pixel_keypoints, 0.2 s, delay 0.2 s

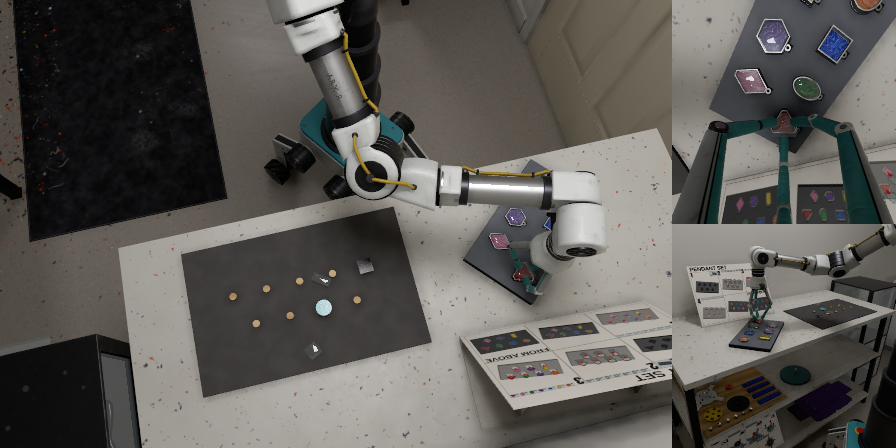R 413 101 1222, 1 30 95, 82 54 -18, 23, tips 0 -18 199, 16 9 199, -16 9 199. Base. Camera 1242, -1 -31 -95

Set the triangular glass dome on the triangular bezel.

R706550505681564504693574506t500510497i487493495m513491495 B500500500
